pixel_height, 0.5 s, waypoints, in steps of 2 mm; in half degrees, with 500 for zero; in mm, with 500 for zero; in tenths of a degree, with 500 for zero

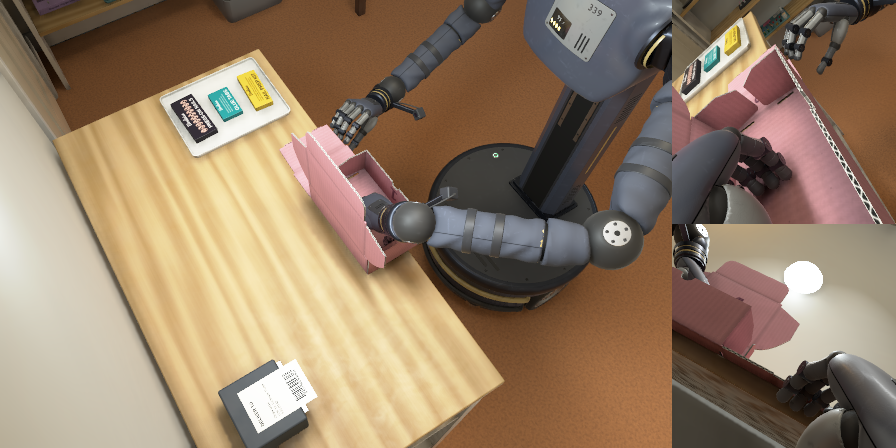R 19 1159 840, -54 33 -78, -19 -94 -27, 55, tips 15 12 125, 21 81 125, 4 82 125, -12 83 122, -28 85 109. L 75 1094 577, -1 100 -1, 58 0 -81, 50, tips 15 -14 124, 21 -79 125, 4 -79 125, -12 -80 121, -28 -82 109. Base. Camera 1891, -1 88 47, 100 1 0

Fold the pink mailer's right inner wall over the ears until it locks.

R343147361501500499501t500499500i500500500m500500500r500500500 L376231390503501501485t499490499i499499501m500500500r500501500l500500500 B500500500
